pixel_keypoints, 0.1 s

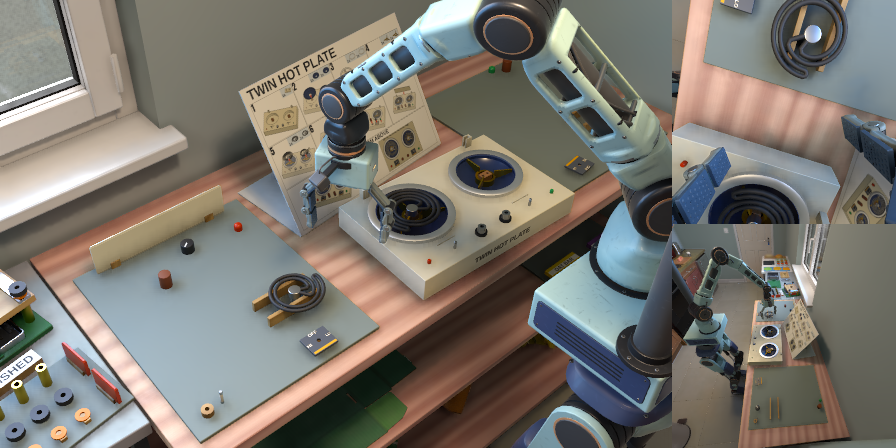R 21 8 1446, 2 74 67, -95 -20 25, 125. Base. Camera 1085, -1 -75 -67

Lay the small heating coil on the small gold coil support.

R487446480527537481450512480
